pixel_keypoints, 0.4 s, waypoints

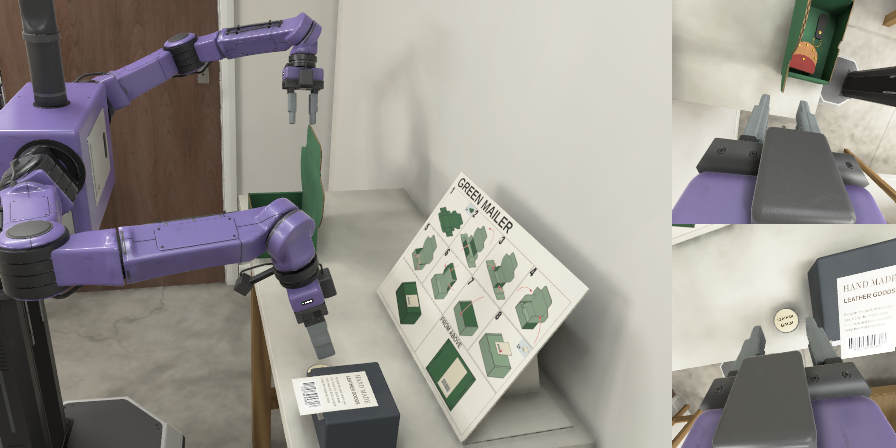R -24 182 1036, 25 83 49, 19 46 -87, 59. L -82 -258 1574, -1 100 9, -96 1 -26, 40. Base. Camera 1606, 6 -89 -46

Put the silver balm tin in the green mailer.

R463635532 L466269500 B500500500
